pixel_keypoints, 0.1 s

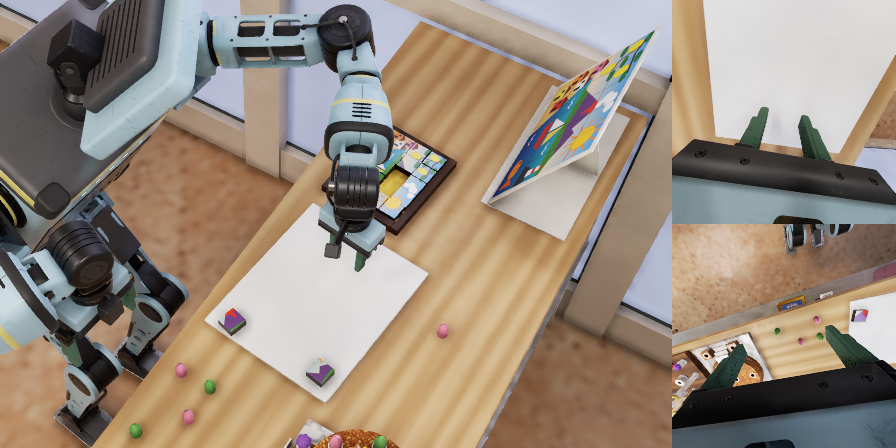R -356 161 1529, -5 58 81, 57 -66 50, 110. L 22 58 1814, -6 57 82, -79 -53 31, 43. Base. Camera 1579, 5 -58 -81

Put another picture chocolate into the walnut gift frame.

R255594500238702500295612500 L508536478489578479518607478 B500500500
